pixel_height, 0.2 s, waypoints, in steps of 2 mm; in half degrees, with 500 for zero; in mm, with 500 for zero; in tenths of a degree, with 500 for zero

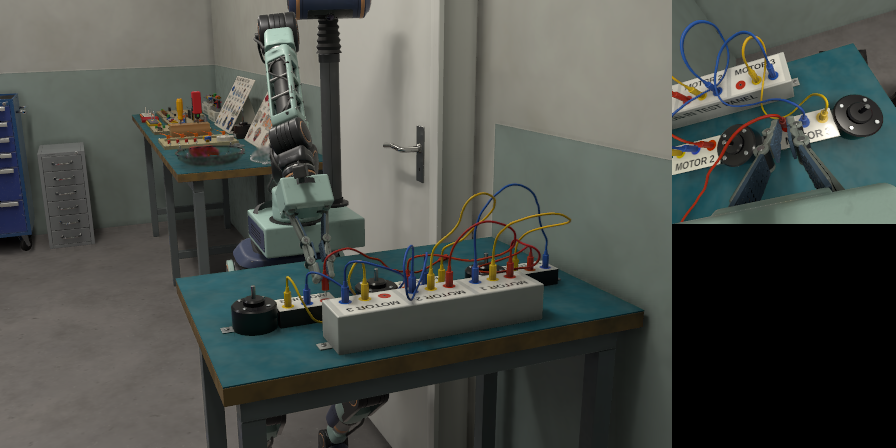R -36 427 1254, 21 79 -58, -94 0 -34, 11. Base. Camera 1333, -1 26 97, 100 2 0

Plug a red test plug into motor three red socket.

R321270453499500501489 B500500500
